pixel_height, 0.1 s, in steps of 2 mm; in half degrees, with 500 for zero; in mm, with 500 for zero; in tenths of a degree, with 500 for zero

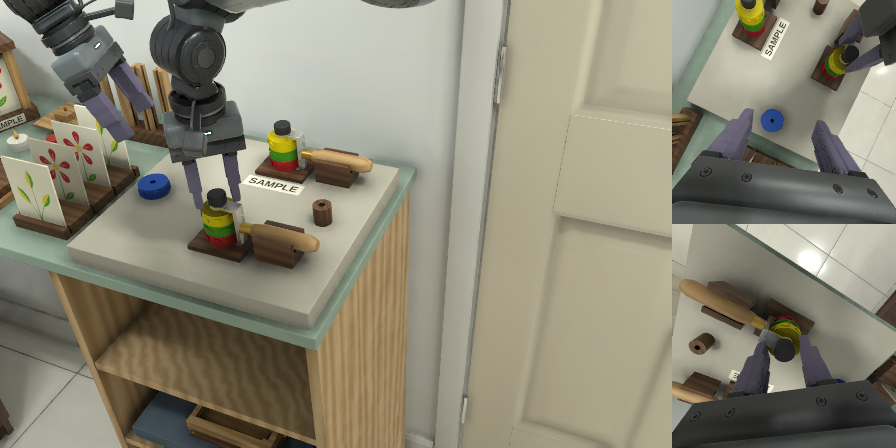R -189 536 757, 0 100 0, -96 0 -28, 39. L -319 477 873, 42 91 -5, -11 0 -99, 76. Base. Camera 1514, -3 62 78, 100 5 0

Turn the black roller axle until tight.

R214191489500446500500 L131115518
